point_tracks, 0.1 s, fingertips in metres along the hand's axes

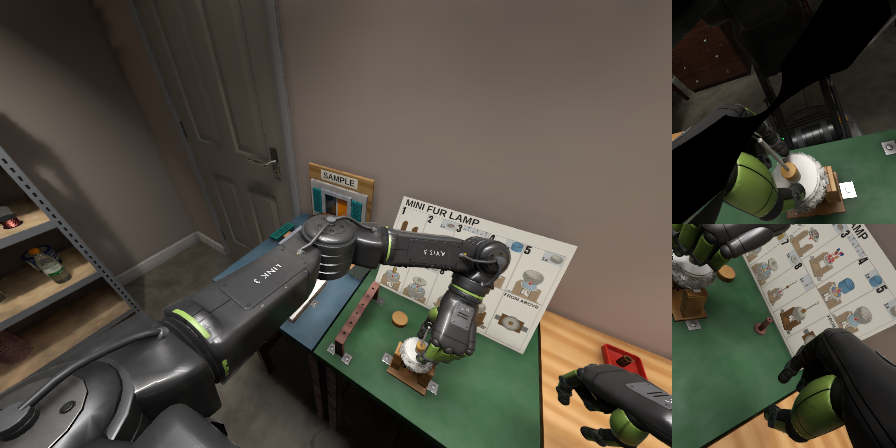R 378 299 370, 0 80 60, -8 -60 80, 15, tips 15 26 124, 15 68 125, 7 44 74, -10 40 66, -22 39 59. L 178 252 490, -26 71 65, 32 -57 75, 19, tips 15 -23 124, 15 -71 126, 7 -43 74, -10 -41 66, -21 -39 60. Base. Camera 637, 0 -79 -61
0: (634.7, 383.4, 0.298)
1: (586.6, 427.7, 0.356)
2: (566.8, 400.2, 0.383)
3 thumb: (0.015, 0.026, 0.124)
4 index: (0.015, 0.068, 0.125)
5 middle: (0.007, 0.044, 0.074)
6 ring: (-0.010, 0.040, 0.066)
7 little: (-0.022, 0.039, 0.059)
10: (454.7, 318.2, 0.412)
11: (421.2, 335.4, 0.505)
12: (420.4, 353.6, 0.475)
13 thumb: (0.015, -0.023, 0.124)
14 index: (0.015, -0.071, 0.126)
15 middle: (0.007, -0.043, 0.074)
16 ring: (-0.010, -0.041, 0.066)
17 little: (-0.021, -0.039, 0.060)
base: (0.000, 0.000, 0.000)

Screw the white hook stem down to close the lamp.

0: (634.7, 383.5, 0.298)
1: (586.5, 427.5, 0.356)
2: (566.9, 400.4, 0.383)
5 middle: (0.007, 0.043, 0.074)
6 ring: (-0.010, 0.041, 0.065)
10: (451.9, 310.5, 0.424)
11: (416.9, 334.3, 0.507)
12: (424.2, 353.4, 0.476)
13 thumb: (0.015, -0.022, 0.124)
14 index: (0.015, -0.071, 0.125)
15 middle: (0.006, -0.043, 0.074)
